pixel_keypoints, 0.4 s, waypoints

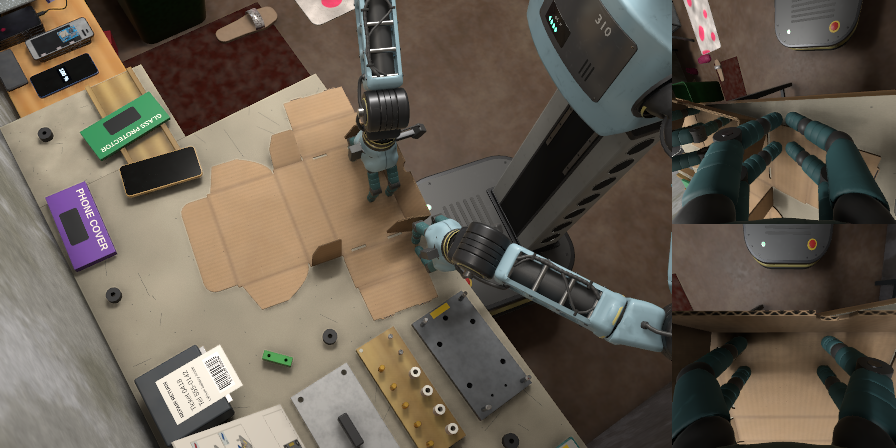R 67 -98 1237, -5 39 92, 37 86 -34, 77, tips 19 -46 131, 19 47 131, -19 46 131, -19 -46 131. L 166 33 1166, -22 -3 97, 31 95 10, 2, tips 19 9 131, 19 -9 131, -19 -10 131, -19 10 131. Base. Camera 1114, 5 -39 -92

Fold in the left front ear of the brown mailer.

R540381510523394510544460509t501501500i500503501m500500501r500502501 L632477516608486515603465515t500501501i500500500m500500500r500500500 B500500500
